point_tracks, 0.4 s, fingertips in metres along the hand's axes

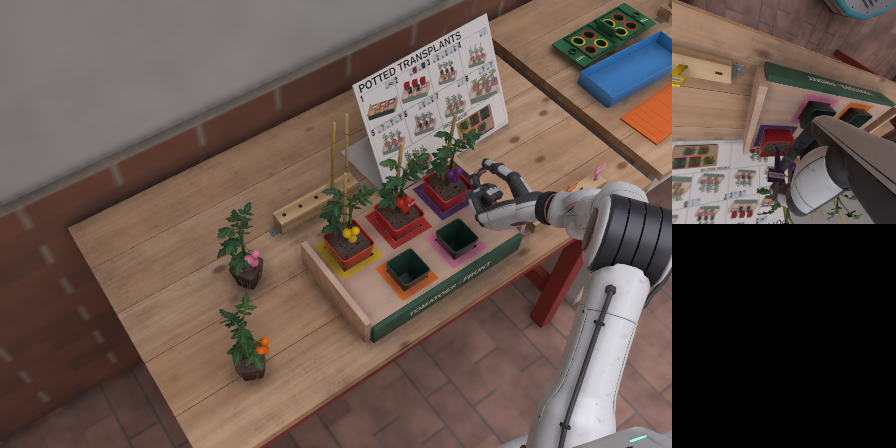R 319 -109 1494, -39 -72 57, -48 69 55, 9, tips 21 44 176, 22 87 179, 9 62 96, -14 59 85, -31 57 77. Base. Camera 2119, 0 -58 -82
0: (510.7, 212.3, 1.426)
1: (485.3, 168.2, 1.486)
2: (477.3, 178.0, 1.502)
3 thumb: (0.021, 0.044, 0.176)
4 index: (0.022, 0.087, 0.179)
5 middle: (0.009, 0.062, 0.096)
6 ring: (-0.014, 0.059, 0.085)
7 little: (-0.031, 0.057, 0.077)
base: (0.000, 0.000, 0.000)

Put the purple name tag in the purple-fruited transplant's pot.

0: (494.9, 207.0, 1.454)
1: (470.1, 165.3, 1.518)
2: (464.7, 171.8, 1.529)
3 thumb: (0.022, 0.049, 0.175)
4 index: (0.023, 0.081, 0.177)
5 middle: (0.009, 0.062, 0.095)
7 little: (-0.030, 0.057, 0.076)
